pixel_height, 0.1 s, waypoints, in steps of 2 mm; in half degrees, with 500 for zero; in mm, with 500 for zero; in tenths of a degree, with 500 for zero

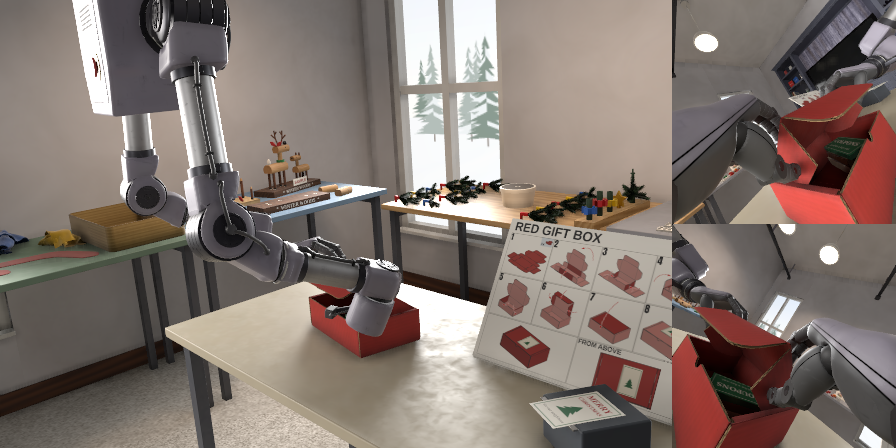R 47 482 1332, 9 65 76, 18 -76 63, 45, tips 15 16 124, 23 77 125, 5 77 125, -11 40 66, -27 37 59. L -51 482 1514, 68 65 -35, -62 76 20, 45, tips 15 -17 125, 23 -77 125, 5 -77 126, -11 -40 66, -27 -38 60. Base. Camera 1366, -2 23 97, 100 9 0

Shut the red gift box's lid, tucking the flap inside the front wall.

R378294443500500500499t500500500i500498499m500500500r500500500l500500500 L330273441506497505498t500499499i500502500m500500499r500500500l500500500 B500500500
